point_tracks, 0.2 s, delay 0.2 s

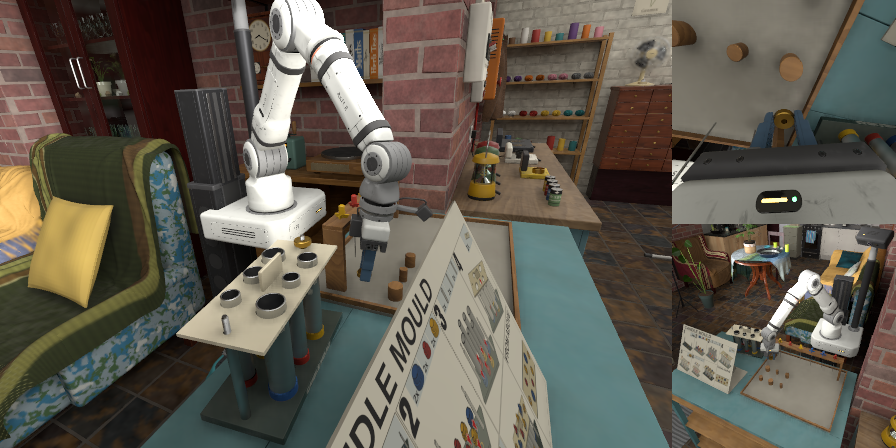R 60 94 675, -13 91 39, -6 39 -92, 29. Base. Camera 416, -5 -92 -39
0: (374.8, 215.1, 0.627)
1: (364.2, 263.3, 0.697)
2: (364.7, 275.6, 0.652)
base: (0.000, 0.000, 0.000)

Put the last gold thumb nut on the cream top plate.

0: (374.4, 176.7, 0.549)
1: (362.0, 239.6, 0.602)
2: (364.3, 244.5, 0.583)
